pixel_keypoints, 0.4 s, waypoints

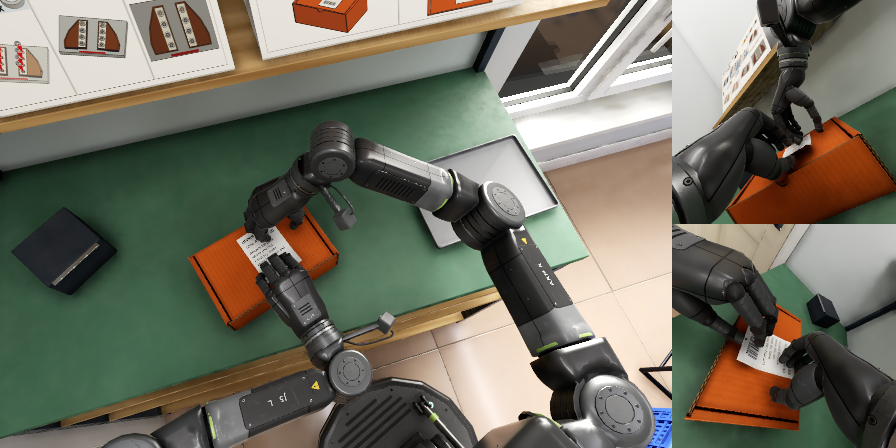R -107 11 767, -5 37 93, -93 33 -18, 39, tips 15 20 124, 21 74 125, 4 74 125, -13 75 122, -27 77 109. L -94 77 729, -44 -34 83, 34 79 51, 14, tips 15 -31 125, 20 -60 125, 4 -60 125, -12 -61 121, -27 -60 109. Base. Camera 1652, 3 -39 -92

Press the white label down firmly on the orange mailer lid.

R438470518460500516427517515t501499501i500500500m500501500r500500500l500500500 L475614492454577496445550489t500506499i500495500m500495500r500496500l500492500 B500500500
